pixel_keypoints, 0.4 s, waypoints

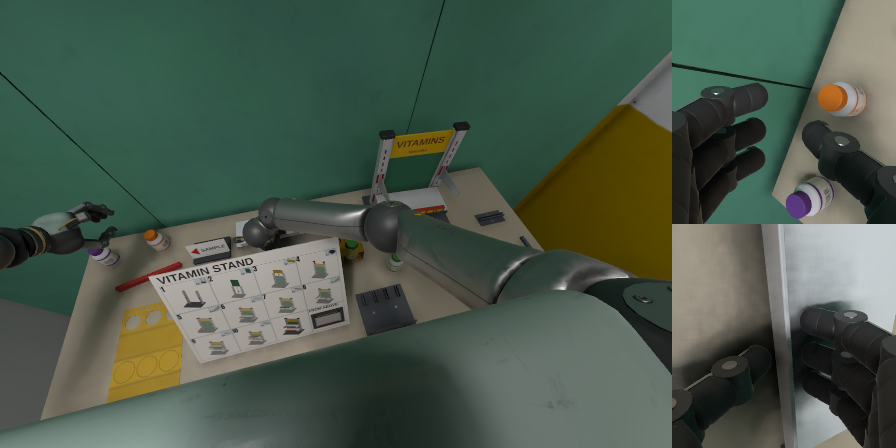R -218 49 873, -9 12 99, -23 -97 9, 18, tips 0 -17 143, 23 19 146, 0 18 146, -23 18 147. L -601 -1 658, 3 -23 97, 42 89 19, 22, tips 0 21 145, 23 -19 146, 0 -19 146, -23 -19 146. Base. Camera 785, 0 -54 -84

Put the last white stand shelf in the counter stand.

R430517505437527505436515504t500502501i500495500m500495500r500495500 L222518515277515514268490515t500500500i500500500m500500500r500500500 B500500500
